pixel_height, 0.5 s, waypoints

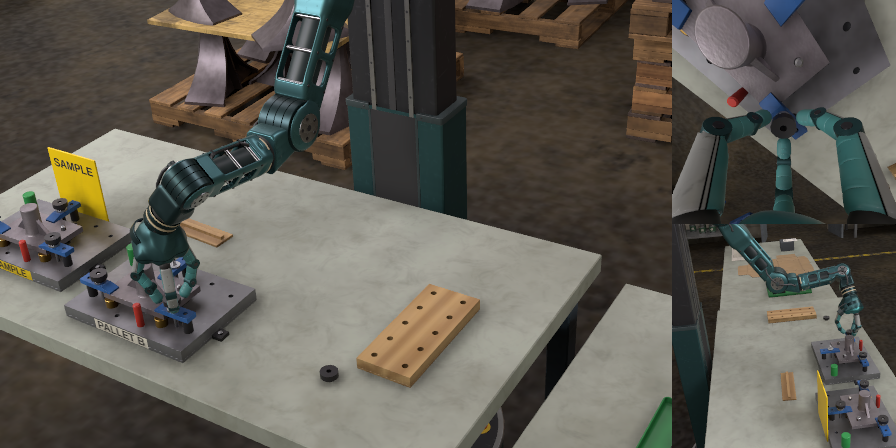R -365 990 1416, 1 100 0, 96 -1 -27, 35, tips 0 -26 152, 23 13 152, -22 13 152. Base. Camera 1080, -4 52 85, 100 8 0

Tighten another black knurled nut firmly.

R171296091499403500501t500500500i499500500m500500500 B500500500
